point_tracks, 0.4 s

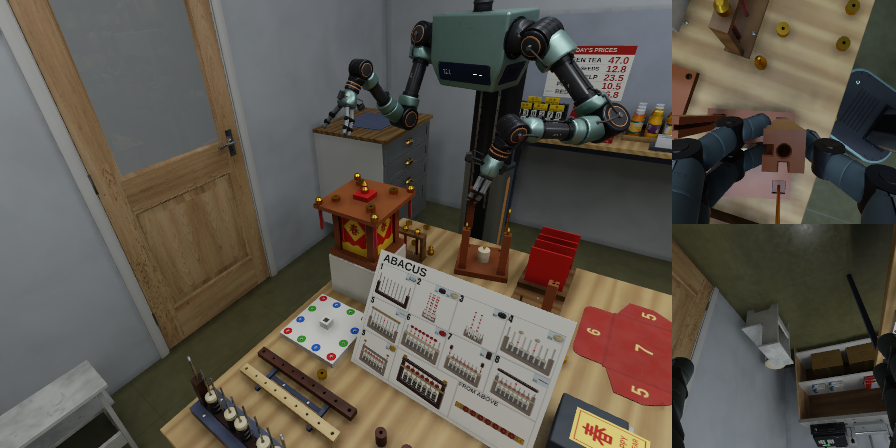R -1 -365 1415, -40 90 17, 56 39 -73, 126, tips 0 -75 146, 12 74 147, -12 74 147. L 444 -92 1194, -25 75 61, 38 -50 78, 17, tips 0 17 145, 12 -17 147, -12 -17 146. Base. Camera 795, -8 -85 -52
0: (347.3, 97.5, 1.394)
1: (324.3, 123.9, 1.468)
2: (345.8, 131.6, 1.361)
3: (0.000, -0.075, 0.146)
4: (0.012, 0.074, 0.147)
5: (-0.012, 0.074, 0.147)
10: (491.2, 162.9, 1.121)
11: (473.0, 192.1, 1.209)
12: (471.9, 197.2, 1.180)
13: (0.000, 0.017, 0.145)
14: (0.012, -0.017, 0.147)
15: (-0.012, -0.017, 0.146)
base: (0.000, 0.000, 0.000)

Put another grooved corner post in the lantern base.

0: (347.2, 97.6, 1.394)
1: (324.2, 123.9, 1.468)
2: (345.6, 131.7, 1.362)
10: (488.4, 183.1, 1.157)
11: (470.8, 211.1, 1.238)
12: (470.2, 214.4, 1.221)
13: (0.000, 0.007, 0.142)
14: (0.012, -0.009, 0.144)
15: (-0.012, -0.009, 0.144)
